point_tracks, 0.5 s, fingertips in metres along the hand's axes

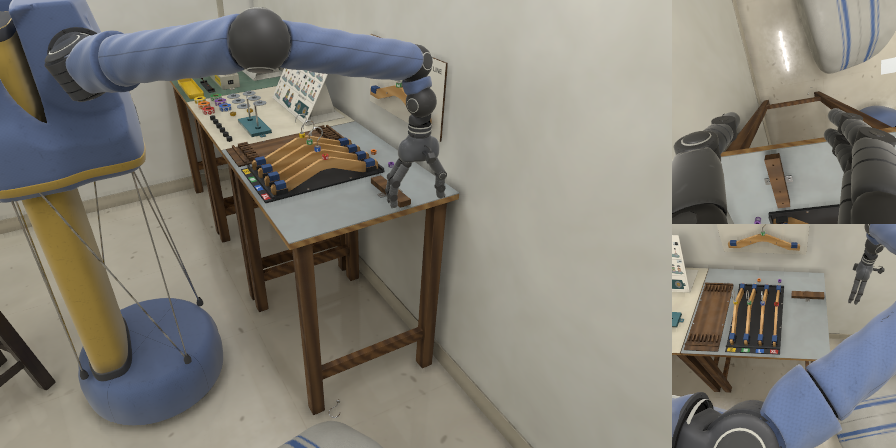R 224 -84 1417, 4 84 54, -98 15 -16, 119, tips 0 -72 182, 15 70 183, -15 69 183. Base. Camera 1651, -4 -84 -54
0: (417.5, 153.2, 1.353)
1: (439.1, 189.3, 1.428)
2: (391.5, 196.2, 1.406)
3 thumb: (0.000, -0.072, 0.182)
4 index: (0.015, 0.070, 0.183)
5 middle: (-0.015, 0.069, 0.183)
base: (0.000, 0.000, 0.000)

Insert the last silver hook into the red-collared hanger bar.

0: (417.5, 153.1, 1.353)
1: (444.6, 188.4, 1.431)
2: (385.7, 197.0, 1.403)
3 thumb: (0.000, -0.090, 0.176)
4 index: (0.015, 0.089, 0.178)
5 middle: (-0.015, 0.088, 0.178)
